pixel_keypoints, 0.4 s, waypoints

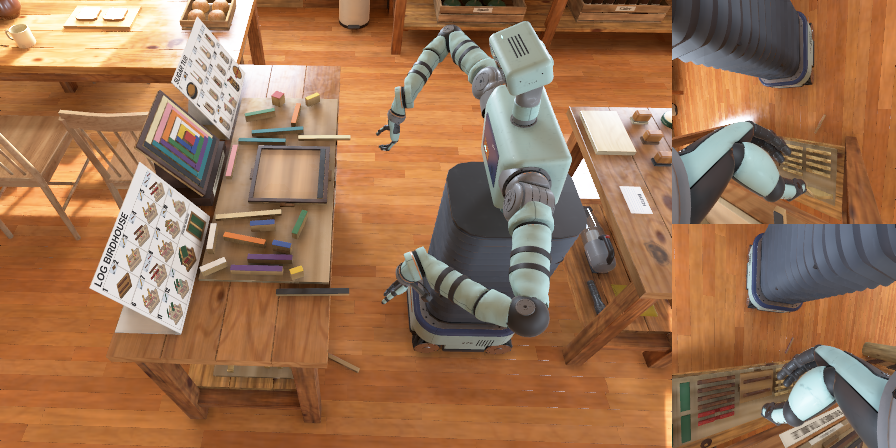R 167 -314 1735, -61 17 77, 33 94 6, 34, tips 13 16 105, 18 63 106, 3 62 105. L 149 214 1347, -61 69 38, -35 20 -92, 34, tips 12 -16 105, 18 -63 106, 3 -63 106. Base. Camera 2048, -1 -60 -80

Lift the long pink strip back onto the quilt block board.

R566367537534361506537381520t500500500m500500500 L578579540539602515542606520t500500500i500500500 B499500500
